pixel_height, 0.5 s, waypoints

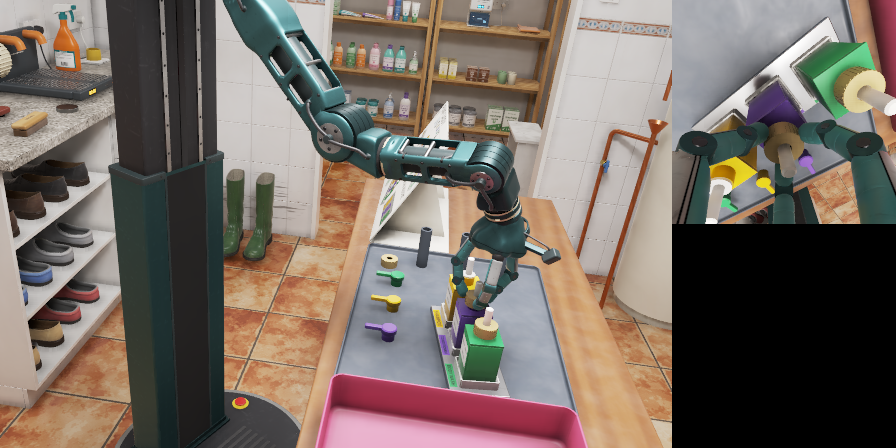R 289 563 917, -16 98 -7, -91 -18 -38, 33, tips 0 -25 152, 21 12 152, -22 13 152. Base. Camera 692, 3 44 90, 100 -7 0

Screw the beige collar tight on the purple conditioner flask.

R477294130500583499485t500507497i491495496m510494496 B500500500
